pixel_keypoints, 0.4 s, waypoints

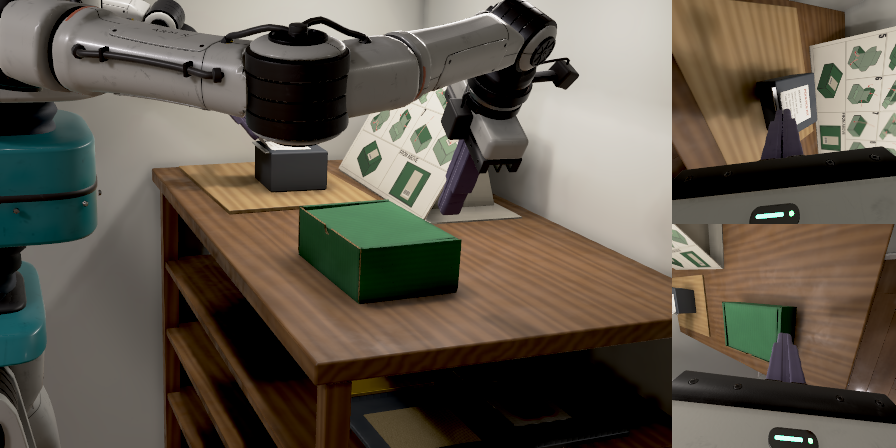R 142 -26 1157, -18 66 73, 22 75 -62, 0. L -151 -173 1743, 57 70 43, 75 -65 7, 0. Base. Camera 430, 3 -96 -27

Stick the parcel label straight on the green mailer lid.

R641361500 L390217487433289488428296488 B500500500
